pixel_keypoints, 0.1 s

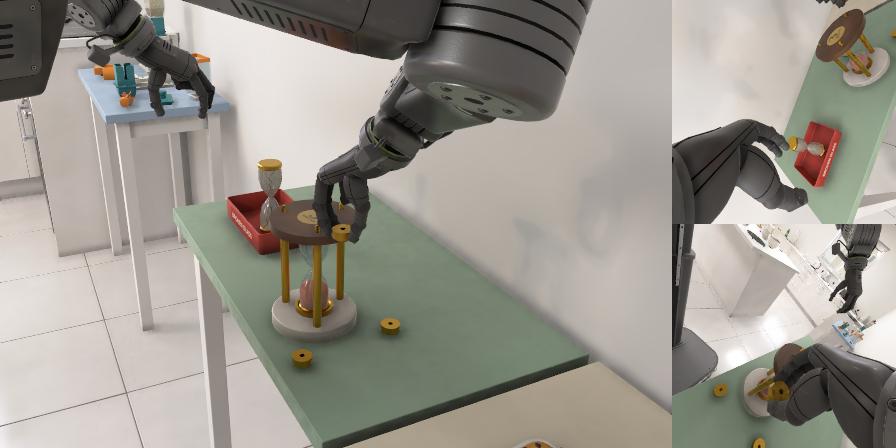R 8 7 816, -1 91 42, -74 -29 61, 19, tips 12 22 104, 21 54 105, 4 54 105, -8 36 47, -18 35 43. L -240 -178 1053, -4 73 69, -100 3 -9, 50, tips 13 -7 105, 20 -71 106, 5 -70 105, -8 -34 56, -18 -32 50. Base. Camera 533, 1 -91 -42

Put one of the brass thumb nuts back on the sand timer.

R496345508503491516486485500t502517495i499492498m500492497r500500500l500500500 L336223500321329500369327500t500500500i500501500m500501500r500500500l500500500 B500500500
